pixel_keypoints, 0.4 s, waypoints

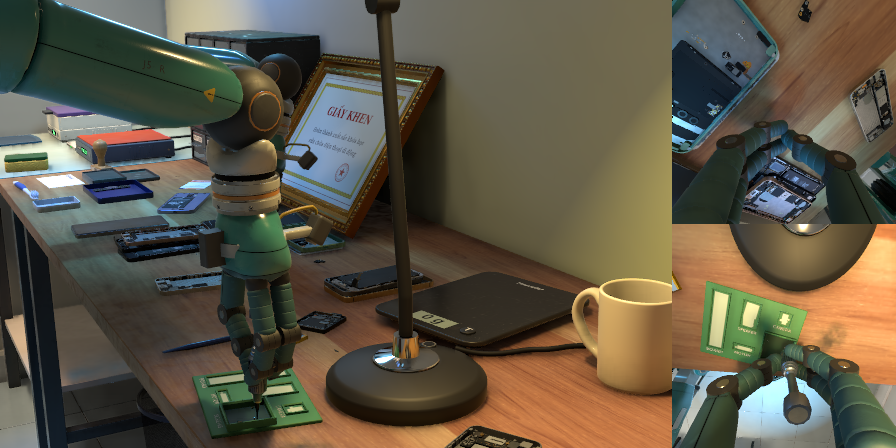R -73 128 850, 3 97 25, 57 18 -80, 3, tips 0 -10 145, 12 9 146, -12 13 146. L -129 6 1426, -17 98 1, -34 -5 -94, 0, tips 0 6 145, 12 -4 146, -12 -3 146. Base. Camera 391, -2 -97 -25

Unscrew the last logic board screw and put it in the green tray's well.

R415517503417701500427710504t500514494i500495498m500482492 L429390501413504500419505500t500498499i500502499m500502500 B499500500
